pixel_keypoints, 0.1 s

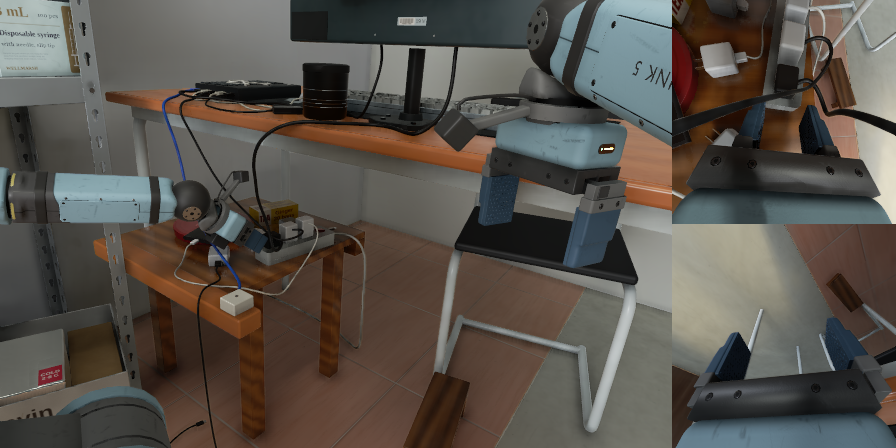R 190 5 431, -4 93 36, -43 -34 84, 94. L -179 32 969, 53 43 73, 69 28 -67, 44. Camera 444, 4 -93 -36

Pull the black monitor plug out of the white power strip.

R726312500 L376483504426528504409514504
